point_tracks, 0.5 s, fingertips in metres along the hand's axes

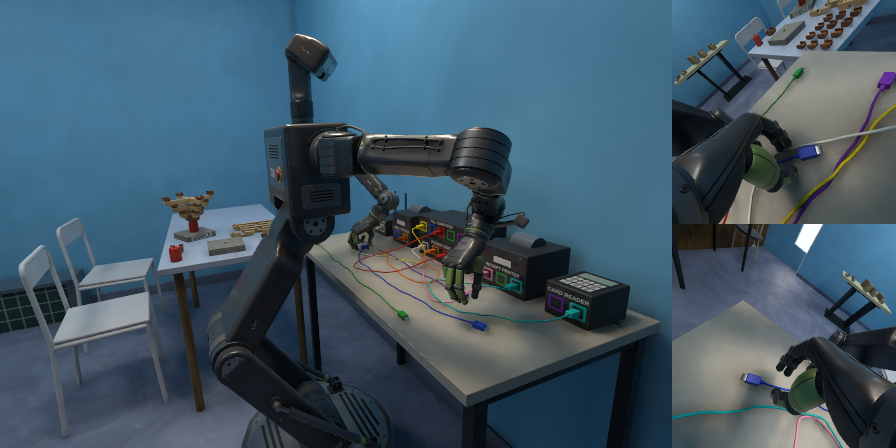R 310 169 834, 11 99 12, -88 15 -45, 26, tips 15 26 124, 24 67 125, 6 67 125, -10 40 66, -22 40 59. L 104 90 1414, 6 92 38, 100 -4 -7, 29, tips 15 -24 124, 24 -69 125, 7 -67 124, -10 -40 66, -21 -39 60. Base. Camera 444, -5 -97 -24
0: (463.5, 244.9, 0.820)
1: (474.0, 292.6, 0.844)
2: (460.0, 297.3, 0.823)
3 thumb: (0.015, 0.026, 0.124)
4 index: (0.024, 0.067, 0.125)
5 middle: (0.006, 0.067, 0.125)
6 ring: (-0.010, 0.040, 0.066)
7 little: (-0.022, 0.040, 0.059)
10: (359.9, 217.6, 1.368)
11: (367.2, 245.3, 1.412)
12: (354.8, 245.7, 1.416)
13 thumb: (0.015, -0.024, 0.124)
14 index: (0.024, -0.069, 0.125)
15 middle: (0.007, -0.067, 0.124)
16 ring: (-0.010, -0.040, 0.066)
17 little: (-0.021, -0.039, 0.060)
base: (0.000, 0.000, 0.000)

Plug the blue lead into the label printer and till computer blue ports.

0: (463.5, 244.9, 0.819)
1: (473.9, 292.6, 0.843)
2: (460.0, 297.3, 0.823)
3 thumb: (0.015, 0.027, 0.124)
6 ring: (-0.010, 0.040, 0.065)
7 little: (-0.021, 0.040, 0.059)
10: (358.8, 218.8, 1.351)
11: (366.6, 247.0, 1.394)
12: (353.5, 247.4, 1.398)
15 middle: (0.006, -0.072, 0.126)
